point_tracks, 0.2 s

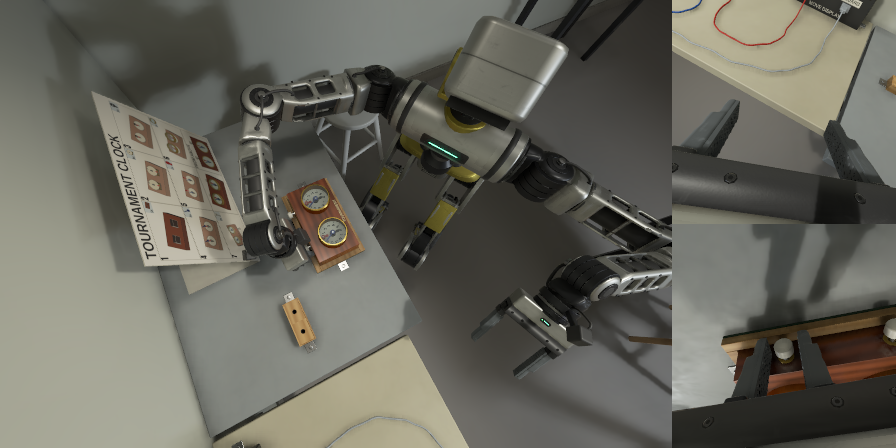R -77 62 767, 30 17 94, -47 -83 30, 28. L 315 249 580, -57 75 33, -73 -65 22, 87. Base. Camera 1578, 2 -34 -94
0: (283.3, 242.4, 0.654)
1: (309.0, 255.5, 0.760)
2: (300.7, 239.4, 0.774)
10: (547.0, 310.9, 0.541)
11: (474.3, 331.4, 0.592)
12: (521.4, 372.4, 0.569)
base: (0.000, 0.000, 0.000)

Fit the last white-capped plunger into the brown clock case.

0: (280.0, 241.2, 0.637)
1: (306.6, 254.9, 0.742)
2: (297.9, 238.5, 0.757)
10: (547.1, 310.8, 0.541)
11: (474.4, 331.4, 0.592)
12: (521.4, 372.4, 0.569)
